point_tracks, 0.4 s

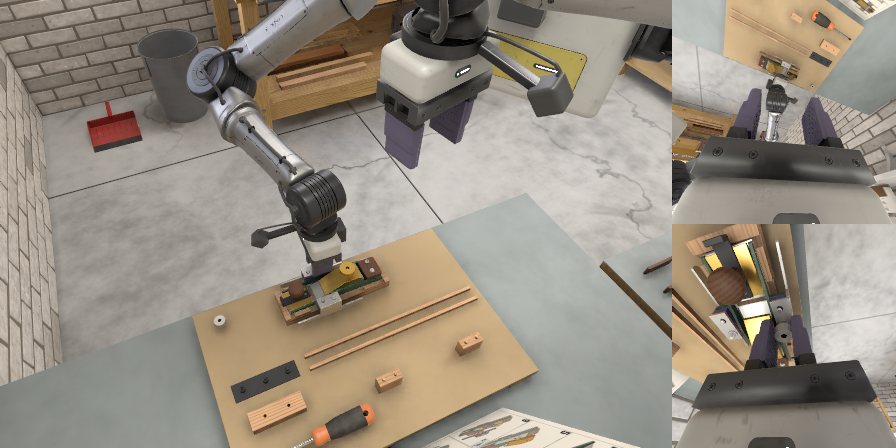R -32 71 888, 0 64 77, -37 -71 60, 21. L 89 -88 476, 0 65 76, -79 47 -40, 52. Base. Camera 808, 0 -65 -76
0: (316.2, 219.0, 0.796)
1: (322.0, 269.1, 0.876)
2: (314.4, 252.6, 0.900)
10: (445.3, 18.6, 0.385)
11: (397.6, 150.1, 0.462)
12: (449.0, 121.8, 0.491)
base: (0.000, 0.000, 0.000)

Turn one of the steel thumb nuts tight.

0: (316.1, 219.4, 0.797)
1: (315.5, 273.4, 0.871)
2: (320.7, 249.4, 0.907)
10: (445.2, 18.1, 0.385)
11: (397.5, 149.9, 0.462)
12: (448.9, 121.6, 0.490)
